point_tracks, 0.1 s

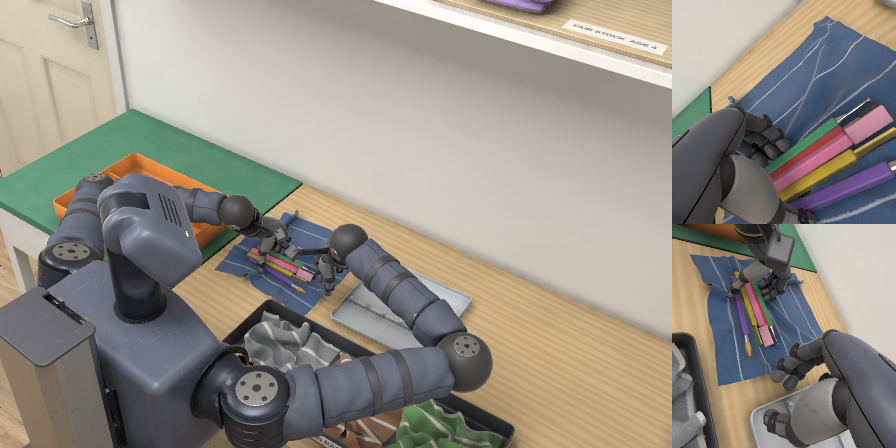R -20 124 1558, -5 78 63, -20 -62 76, 27, tips 15 26 125, 24 68 126, 6 68 126, -10 40 66, -22 39 60. L -148 80 1755, -4 78 62, -55 50 -67, 64, tips 15 -1 125, 21 -79 125, 4 -79 125, -13 -77 122, -28 -79 109. Camera 1183, 5 -78 -62
0: (327.6, 238.2, 1.483)
1: (327.5, 289.6, 1.541)
2: (323.3, 274.5, 1.576)
3: (0.015, 0.026, 0.125)
4: (0.024, 0.068, 0.126)
5: (0.006, 0.068, 0.126)
6: (-0.010, 0.040, 0.066)
7: (-0.022, 0.039, 0.060)
10: (271.8, 216.8, 1.680)
11: (261.3, 266.2, 1.727)
12: (282.8, 247.4, 1.783)
13: (0.015, -0.001, 0.125)
14: (0.021, -0.079, 0.125)
15: (0.004, -0.079, 0.125)
16: (-0.013, -0.077, 0.122)
17: (-0.028, -0.079, 0.109)

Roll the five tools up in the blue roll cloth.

0: (327.6, 238.3, 1.483)
1: (327.5, 289.7, 1.540)
2: (323.3, 274.5, 1.576)
7: (-0.021, 0.039, 0.060)
10: (271.6, 216.9, 1.680)
11: (262.1, 265.6, 1.729)
12: (281.8, 248.2, 1.781)
13: (0.015, -0.005, 0.125)
14: (0.021, -0.076, 0.125)
15: (0.004, -0.077, 0.125)
16: (-0.013, -0.075, 0.122)
17: (-0.028, -0.078, 0.109)
